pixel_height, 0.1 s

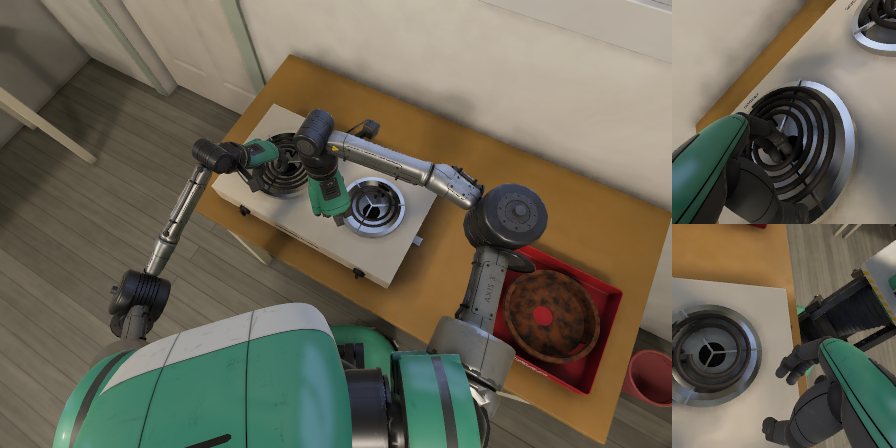R -45 707 320, -15 93 34, 32 37 -87, 46, tips 15 16 124, 24 77 126, 6 77 125, -10 40 66, -21 39 59. L -211 799 436, -3 100 -3, -66 -4 -75, 53, tips 14 -7 124, 24 -77 125, 6 -74 124, -10 -40 61, -21 -39 55. Base. Camera 888, -5 94 34, 100 6 0

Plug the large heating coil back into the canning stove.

R333197180500500500501t500500500i500500499m500500500r500500500l500500500 L271173090500500500501t501500500i500498500m500498499r500500502l500500501 B500500500
